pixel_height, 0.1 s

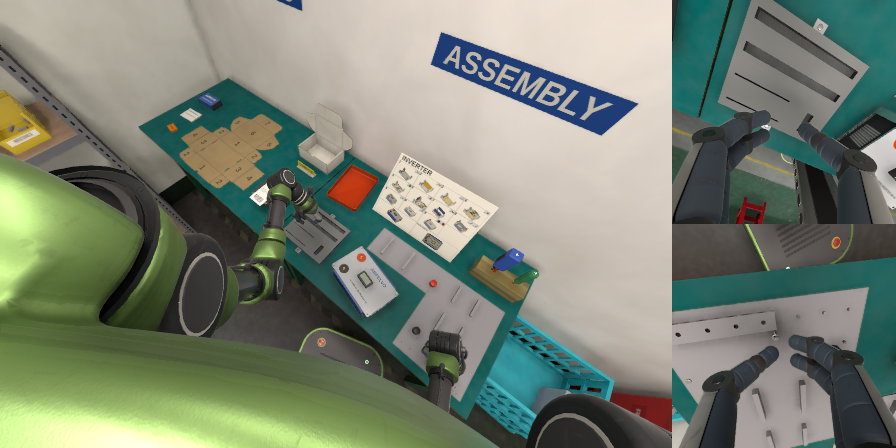R 336 971 19, -5 99 13, -74 -13 66, 11, tips 0 -15 146, 12 14 147, -12 14 146. L -111 866 497, 1 100 -1, 95 -1 -31, 30, tips 0 24 146, 12 -23 146, -12 -23 146. Base. Camera 1015, 0 87 49, 100 0 0

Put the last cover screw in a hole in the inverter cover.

R433356042500500499501t500500500i500500500m500500500 L308220149500500500501t500500499i500500500m500500500 B500500500
